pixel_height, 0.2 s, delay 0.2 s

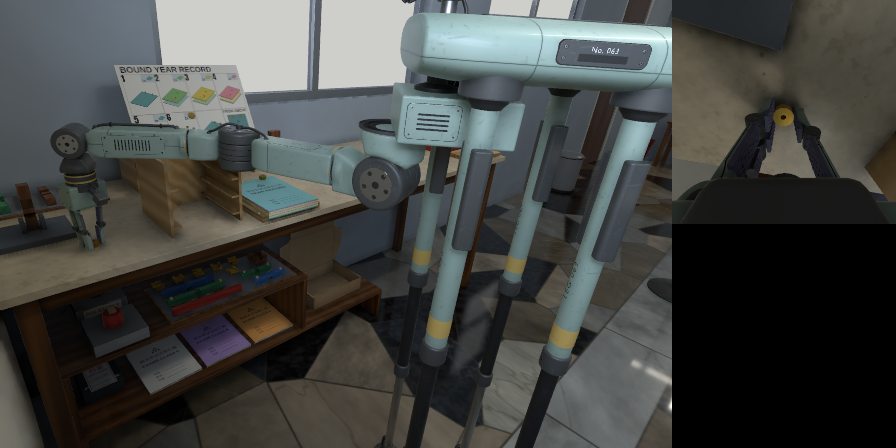R -569 501 909, 0 100 0, 55 0 84, 23. Base. Camera 521, 3 42 91, 100 -6 0

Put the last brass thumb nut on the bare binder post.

R091230042500500500489
